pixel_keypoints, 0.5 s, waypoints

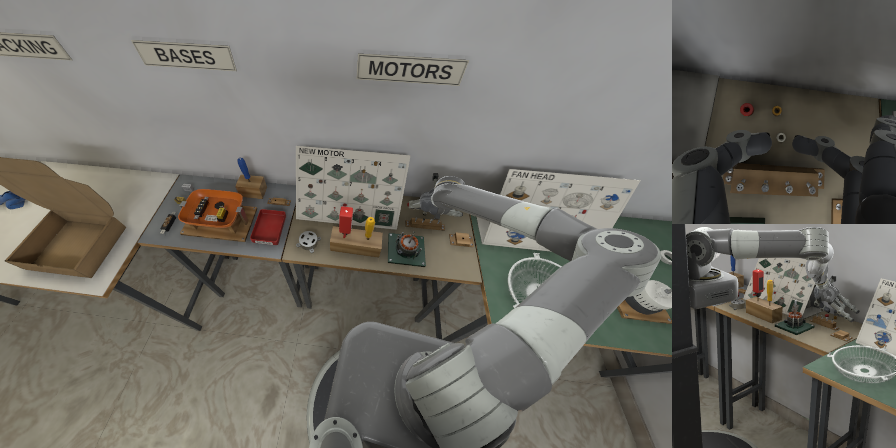R 379 -70 1082, 11 9 99, 99 2 -11, 24, tips 0 -27 157, 30 119 162, 0 20 158, -30 123 159. Base. Camera 911, 0 -56 -83

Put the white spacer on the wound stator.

R598466502583473502597473501t500501501i500506495m500503502r500502498
